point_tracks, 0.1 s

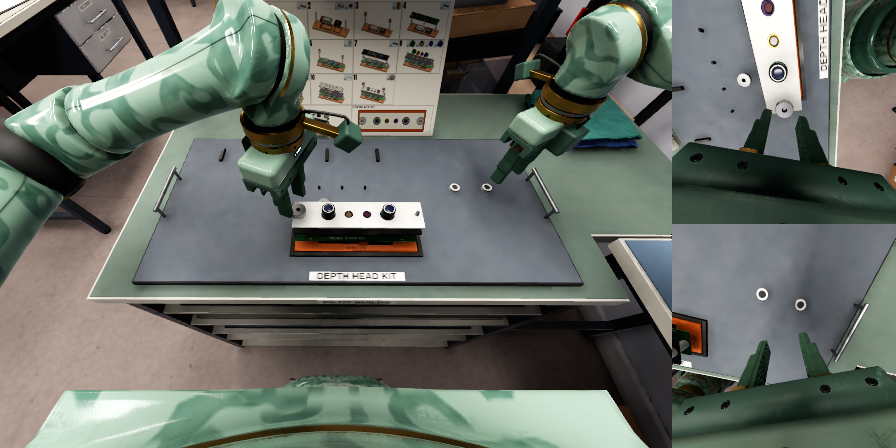R 309 -95 461, -1 53 85, 88 -39 25, 39. L -69 -39 407, 0 53 85, -38 78 -49, 34. Base. Head 0 58. Camera 453, 0 -53 -85
0: (558.1, 109.4, 0.359)
1: (496.0, 175.7, 0.454)
2: (519.9, 164.3, 0.469)
10: (276.9, 136.0, 0.305)
11: (283.1, 211.1, 0.394)
12: (298.8, 186.0, 0.420)
base: (0.000, 0.000, 0.000)
head: (0.000, 1.013)

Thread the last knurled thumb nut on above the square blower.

0: (528.5, 109.6, 0.359)
1: (476.6, 179.0, 0.450)
2: (493.2, 161.9, 0.472)
10: (247.3, 124.4, 0.304)
11: (264.6, 203.4, 0.392)
12: (273.2, 176.9, 0.420)
head: (-0.002, 1.010)
